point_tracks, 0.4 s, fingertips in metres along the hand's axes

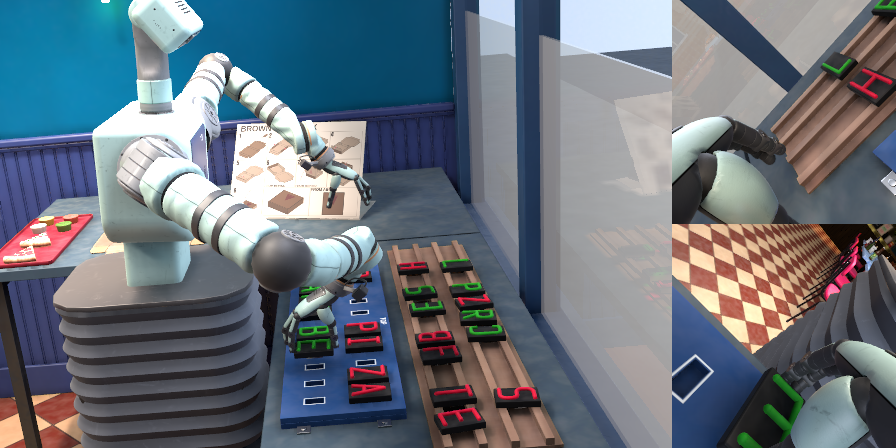R -41 226 1559, 9 95 31, -100 8 4, 67, tips 11 0 105, 17 80 106, 3 81 105. L 31 -54 2107, 9 95 30, -100 9 0, 81, tips 13 9 104, 18 -87 105, 3 -89 105. Base. Camera 743, -8 -95 -30
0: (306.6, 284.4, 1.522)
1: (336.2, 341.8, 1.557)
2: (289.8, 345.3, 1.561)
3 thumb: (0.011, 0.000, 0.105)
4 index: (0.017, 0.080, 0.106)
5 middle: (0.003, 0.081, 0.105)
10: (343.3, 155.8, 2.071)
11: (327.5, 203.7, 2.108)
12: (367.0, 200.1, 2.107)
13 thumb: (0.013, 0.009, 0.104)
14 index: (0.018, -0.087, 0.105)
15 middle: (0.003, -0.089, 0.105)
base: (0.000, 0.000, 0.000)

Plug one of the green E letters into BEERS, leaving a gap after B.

0: (305.6, 285.9, 1.524)
1: (330.6, 343.5, 1.560)
2: (292.1, 346.6, 1.561)
3 thumb: (0.015, 0.043, 0.098)
4 index: (0.016, 0.051, 0.104)
5 middle: (0.004, 0.066, 0.104)
10: (343.3, 155.8, 2.071)
11: (327.5, 203.6, 2.107)
12: (367.0, 200.1, 2.107)
14 index: (0.018, -0.088, 0.105)
15 middle: (0.004, -0.089, 0.105)
